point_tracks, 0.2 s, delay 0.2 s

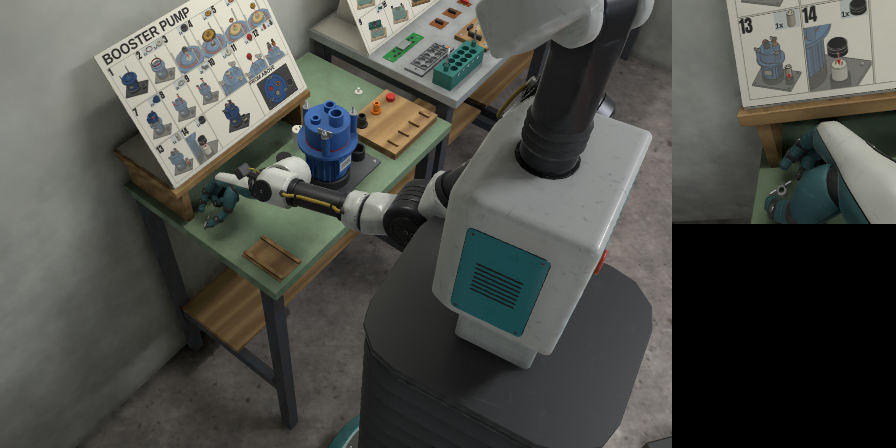R -277 -21 1415, -60 74 31, -55 -66 51, 20, tips 15 23 124, 15 71 125, 7 44 74, -10 40 66, -21 39 59. Base. Camera 1898, 0 -63 -77
0: (237.5, 170.8, 1.378)
1: (211.0, 219.2, 1.405)
2: (202.8, 207.3, 1.425)
3: (0.015, 0.023, 0.124)
4: (0.015, 0.071, 0.125)
5: (0.007, 0.044, 0.074)
6: (-0.010, 0.040, 0.066)
7: (-0.021, 0.039, 0.059)
base: (0.000, 0.000, 0.000)

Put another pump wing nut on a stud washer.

0: (237.0, 174.6, 1.386)
1: (210.2, 222.3, 1.413)
2: (202.7, 210.6, 1.434)
3: (0.015, 0.023, 0.125)
4: (0.016, 0.071, 0.125)
5: (0.006, 0.044, 0.074)
6: (-0.010, 0.041, 0.065)
